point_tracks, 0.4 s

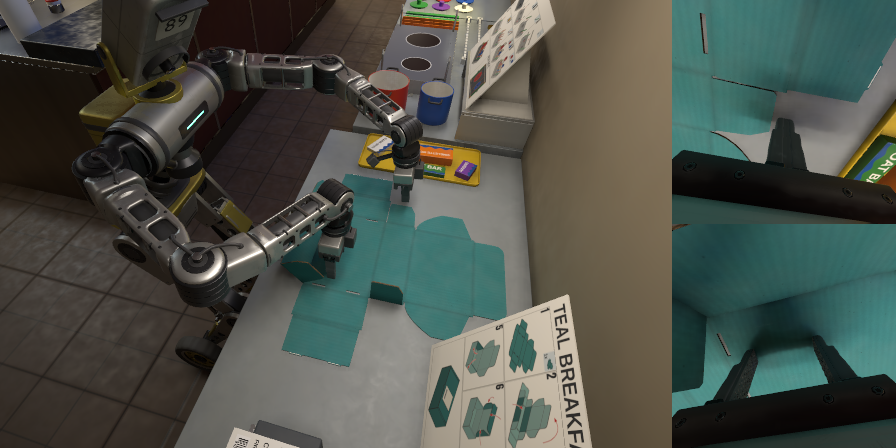R 0 87 914, 1 67 74, 26 -72 65, 70. L 191 -74 1049, 12 69 72, 26 -72 65, 0. Base. Camera 753, 0 -67 -74
0: (334.3, 226.2, 0.825)
1: (329.8, 274.7, 0.885)
2: (339.6, 245.3, 0.943)
10: (405.0, 160.7, 0.963)
11: (405.1, 193.4, 1.055)
12: (404.1, 198.3, 1.042)
base: (0.000, 0.000, 0.000)

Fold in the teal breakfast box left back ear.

0: (334.7, 232.0, 0.839)
1: (329.9, 279.3, 0.899)
2: (339.6, 250.0, 0.957)
10: (403.3, 167.3, 0.964)
11: (403.6, 199.3, 1.057)
12: (402.6, 204.4, 1.043)
